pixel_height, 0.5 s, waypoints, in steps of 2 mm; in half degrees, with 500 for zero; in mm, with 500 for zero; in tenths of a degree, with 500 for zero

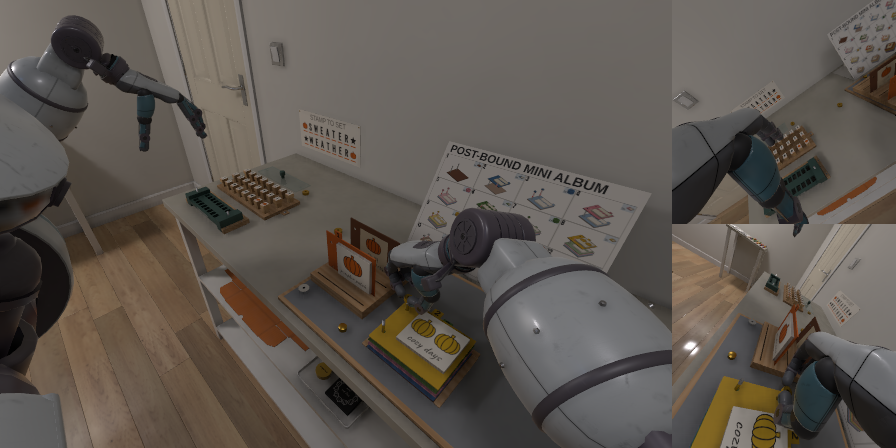R 127 492 467, -2 100 3, -48 -4 88, 3, tips 24 40 134, 27 71 136, 9 56 79. L -423 270 823, 0 100 0, -76 0 -65, 119, tips 21 14 152, 30 -130 154, 6 -130 154. Base. Camera 1353, -2 55 83, 100 3 0

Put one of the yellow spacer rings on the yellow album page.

R405301425500500500497t502512495i502489494m500500500 L173137542 B500500500
